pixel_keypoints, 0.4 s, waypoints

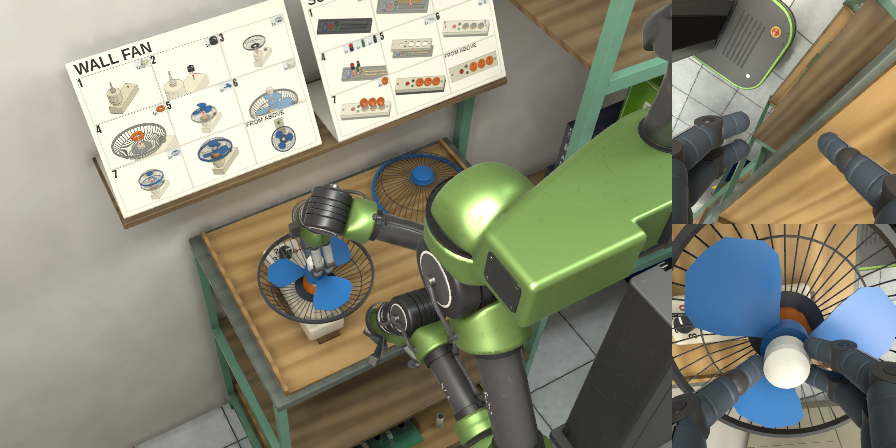R -44 74 1608, 1 65 76, 46 68 -58, 26, tips 0 -21 146, 12 23 147, -12 21 147. L 121 246 1560, 20 54 82, -85 -32 42, 51, tips 0 35 146, 12 -34 147, -12 -34 146. Base. Camera 2354, -1 -64 -77

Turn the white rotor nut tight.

R476496500482545497474561504t500512496i500491498m500490498 L552647500544676501578699499t500500500i500500500m500500500 B500500500
